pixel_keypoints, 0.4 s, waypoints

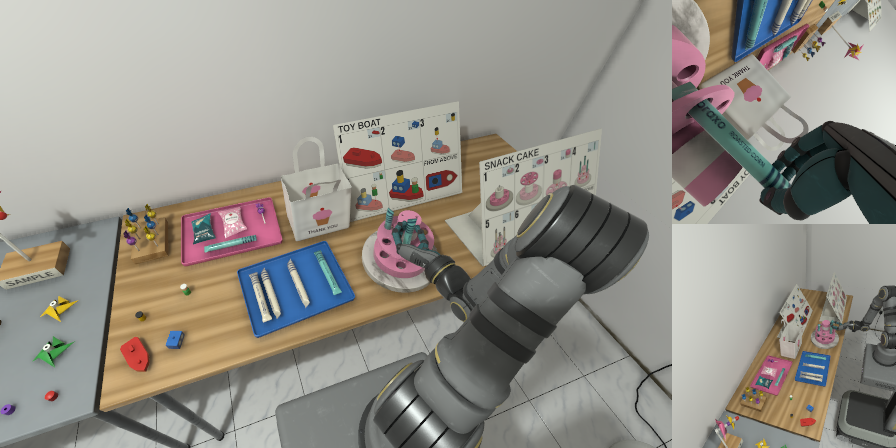R 173 10 755, 12 -73 67, -99 -9 8, 16, tips 13 25 104, 18 53 106, 3 54 105. Base. Camera 775, 0 -66 -75

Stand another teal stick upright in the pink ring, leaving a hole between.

R574576516577512513567510512t500503499i500497499m500499499 B500500500
